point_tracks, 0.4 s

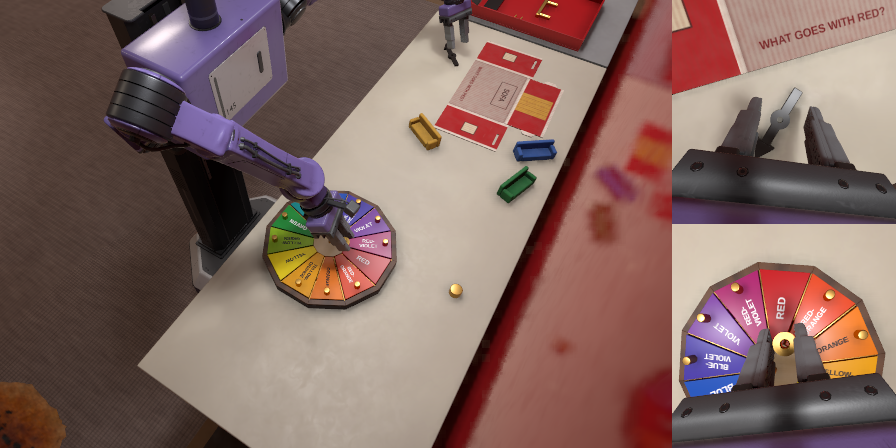R 20 37 1072, 43 60 68, -29 80 -52, 25. L 400 -598 1537, 23 79 57, -83 47 -30, 48. Base. Camera 1029, 0 -54 -84
0: (320.2, 206.8, 0.991)
1: (346.6, 231.4, 1.084)
2: (341.1, 247.4, 1.061)
10: (453.5, 2.0, 1.469)
11: (448.9, 44.3, 1.527)
12: (464.6, 37.1, 1.548)
base: (0.000, 0.000, 0.000)

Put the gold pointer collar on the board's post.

0: (305.1, 196.4, 1.024)
1: (331.3, 222.0, 1.116)
2: (327.5, 234.1, 1.097)
10: (453.6, 2.0, 1.469)
11: (449.0, 44.3, 1.527)
12: (464.7, 37.1, 1.548)
